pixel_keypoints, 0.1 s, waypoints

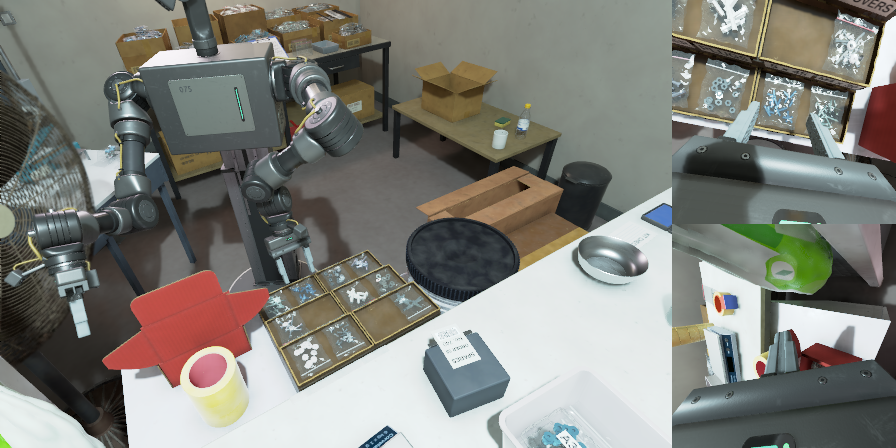R -501 211 754, 27 96 -4, -57 19 80, 0. L -102 134 1038, 28 92 27, -87 36 -34, 66. Base. Camera 1618, -8 -78 -62

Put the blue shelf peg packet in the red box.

R234570501249657498248657504 L454534512453602512481583512 B500500500
